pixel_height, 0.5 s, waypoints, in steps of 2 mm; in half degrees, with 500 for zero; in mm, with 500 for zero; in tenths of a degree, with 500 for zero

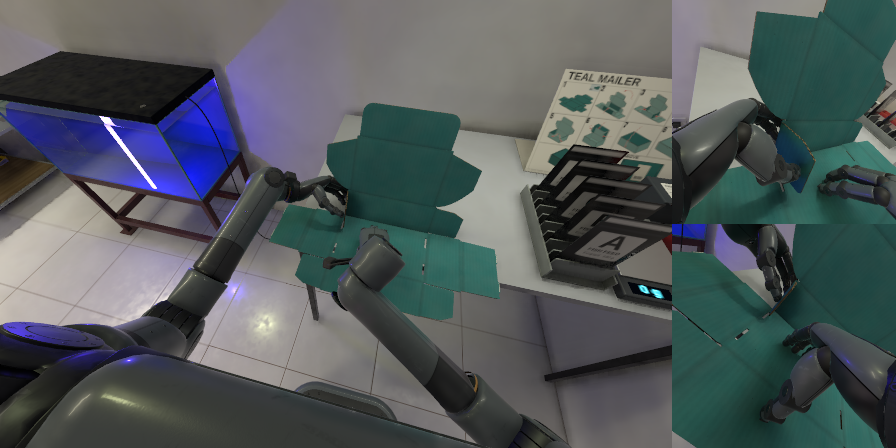R 76 575 337, 2 100 6, 16 -7 99, 96, tips 18 -9 122, 29 106 123, 6 107 125, -18 107 121. L 23 531 479, 78 51 -36, -40 -5 -92, 54, tips 17 -13 123, 27 -87 124, 6 -81 124, -15 -79 121. Base. Camera 1369, 0 79 61, 100 0 0

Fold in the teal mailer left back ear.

R365261388493500501487t500502501i500500500m500487503r500500500 L335199419506498508503t500503500i500502500m500498500r499496500 B500500500
